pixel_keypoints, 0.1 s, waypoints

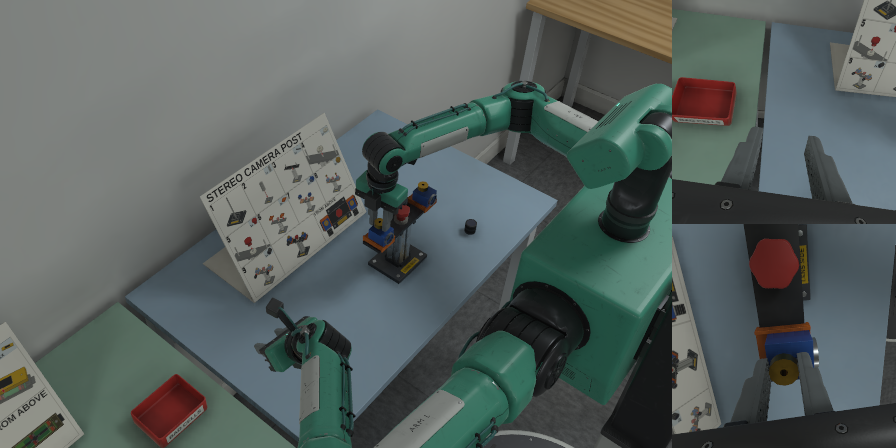R 101 -4 1734, 0 70 72, 81 42 -41, 25. L -126 225 1442, -51 9 86, 73 -49 48, 40. Base. Camera 1444, 0 -70 -71

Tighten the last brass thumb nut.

R545439500539490500545503499 L463679500446660500422685500 B500500500
